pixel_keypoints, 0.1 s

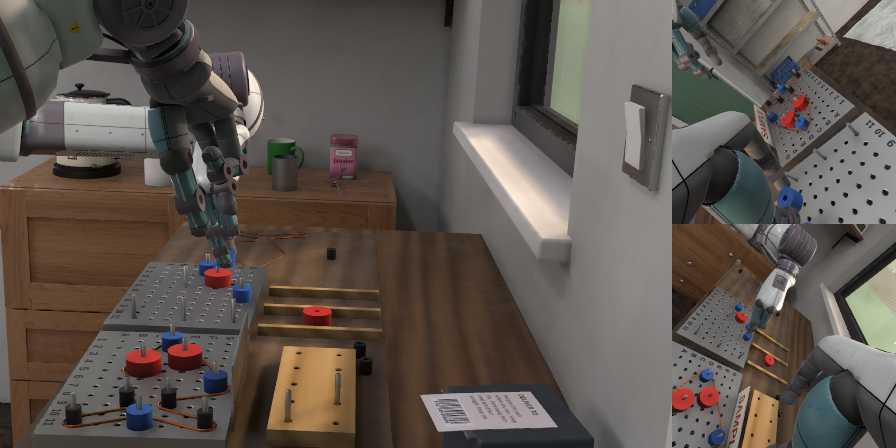R -126 -17 919, 17 96 23, 27 -27 92, 32, tips 21 22 153, 21 95 155, 8 54 92. L -152 35 1239, 17 96 22, -2 -22 98, 10, tips 21 -36 153, 23 -77 155, 9 -56 78. Camera 463, 4 -97 -25

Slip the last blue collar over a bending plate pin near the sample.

R352299500367482502386465498i500500500m500500500 L347421469367548466365554473t501491498i501508498m500501500
